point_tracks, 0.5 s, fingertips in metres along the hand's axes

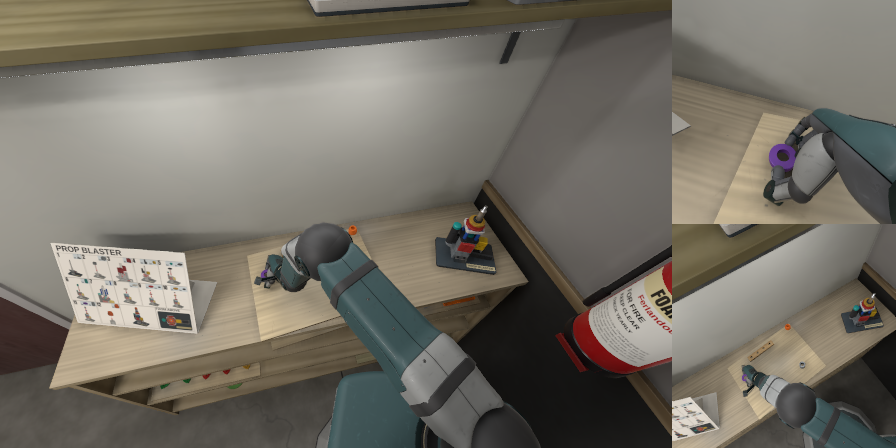R -244 181 1018, -50 58 64, -9 -77 63, 21, tips 17 22 106, 17 71 108, 6 44 65. Base. Head 11 51. Camera 927, 0 -63 -78
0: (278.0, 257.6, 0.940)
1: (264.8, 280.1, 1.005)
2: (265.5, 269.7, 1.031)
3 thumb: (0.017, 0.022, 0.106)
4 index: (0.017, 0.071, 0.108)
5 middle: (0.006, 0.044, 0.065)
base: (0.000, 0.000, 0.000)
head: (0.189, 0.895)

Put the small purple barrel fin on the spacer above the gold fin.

0: (309.1, 248.0, 0.907)
1: (292.7, 269.3, 0.978)
2: (294.3, 259.4, 1.002)
3 thumb: (0.017, 0.023, 0.105)
4 index: (0.017, 0.068, 0.107)
5 middle: (0.006, 0.044, 0.067)
